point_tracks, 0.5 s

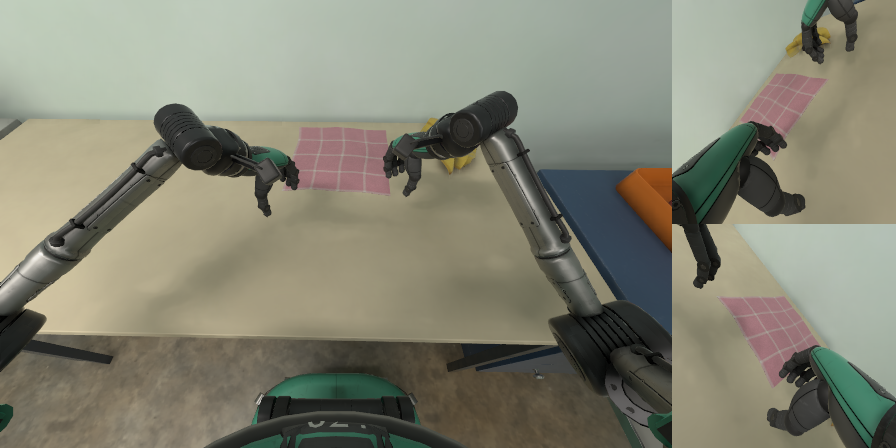R 136 -92 534, 0 60 80, -40 -74 55, 46, tips 15 17 125, 21 77 126, 4 77 125, -13 78 122, -28 79 109. L -115 -57 508, 0 60 80, -49 70 -52, 71, tips 15 -4 125, 21 -88 125, 4 -92 125, -13 -94 121, -28 -96 106. Base. Head 0 45. Camera 1254, 0 -58 -81
0: (411.9, 130.1, 0.437)
1: (406.5, 190.2, 0.516)
2: (390.0, 170.7, 0.552)
3: (0.015, 0.017, 0.125)
4: (0.021, 0.077, 0.126)
5: (0.004, 0.077, 0.125)
6: (-0.013, 0.078, 0.122)
7: (-0.028, 0.079, 0.109)
10: (265.8, 145.8, 0.412)
11: (265.0, 210.4, 0.484)
12: (291.8, 181.7, 0.532)
13: (0.015, -0.004, 0.125)
14: (0.021, -0.088, 0.125)
15: (0.004, -0.092, 0.125)
16: (-0.013, -0.094, 0.121)
17: (-0.028, -0.096, 0.106)
base: (0.000, 0.000, 0.000)
head: (0.001, 0.786)

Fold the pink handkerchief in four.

0: (404.1, 117.7, 0.484)
1: (398.1, 175.0, 0.562)
2: (388.0, 156.8, 0.600)
7: (-0.028, 0.080, 0.109)
10: (278.1, 125.7, 0.468)
11: (279.4, 184.9, 0.543)
12: (295.1, 162.5, 0.587)
13: (0.015, -0.009, 0.124)
14: (0.021, -0.084, 0.125)
15: (0.004, -0.084, 0.125)
16: (-0.013, -0.085, 0.122)
17: (-0.028, -0.087, 0.109)
